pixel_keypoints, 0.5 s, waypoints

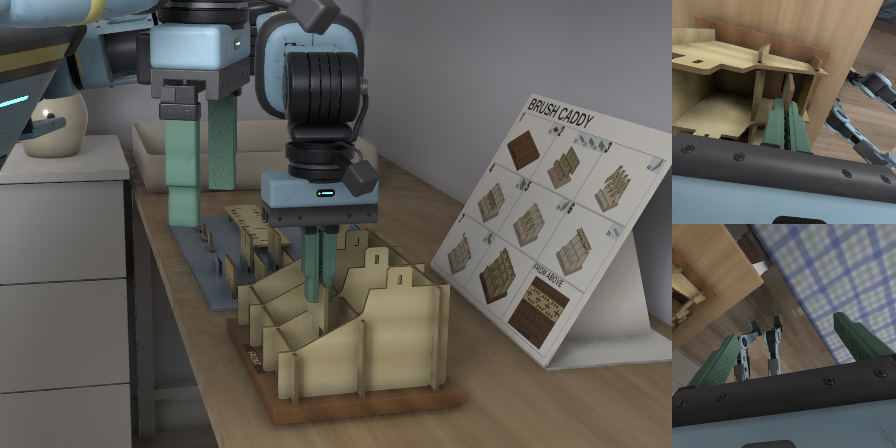R -96 -25 749, -2 97 25, -10 24 -96, 110. L -18 67 1056, -2 97 24, -96 5 -26, 3. Base. Camera 1200, 2 -97 -24

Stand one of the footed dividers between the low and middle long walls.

R367200500 L481494511472660511489658510 B500500500
